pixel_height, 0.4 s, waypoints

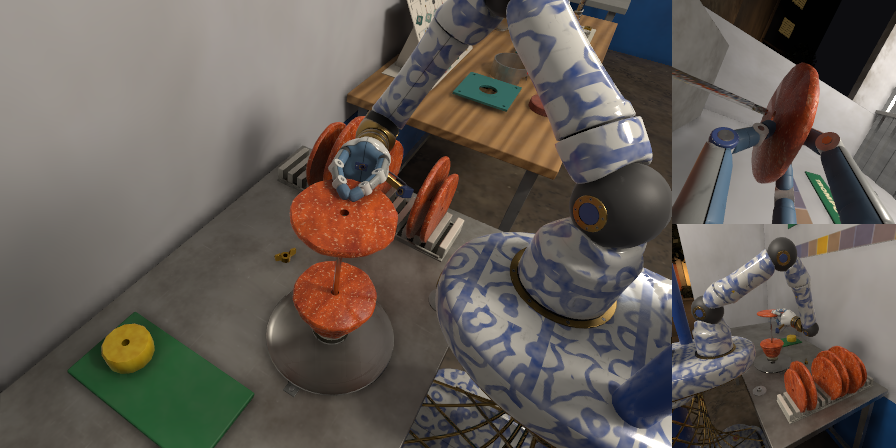R 50 427 485, -27 -13 -95, 3 -99 13, 4, tips 0 -18 146, 6 3 145, -4 3 146. Base. Camera 767, 5 71 70, 100 -7 0

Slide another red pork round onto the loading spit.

R348199330501500499518t500524486i473484476m527484475 B500500500
